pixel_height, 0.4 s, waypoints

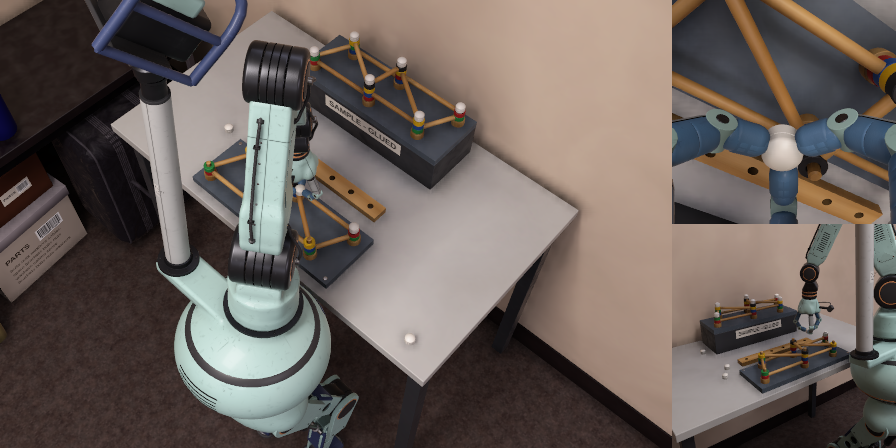R -92 1444 1049, 1 100 0, -74 1 68, 18, tips 0 -18 131, 15 8 131, -14 8 131. Base. Camera 1576, 0 83 55, 100 1 0

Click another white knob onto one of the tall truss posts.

R266190131500500501485t500515488i477487479m523487479
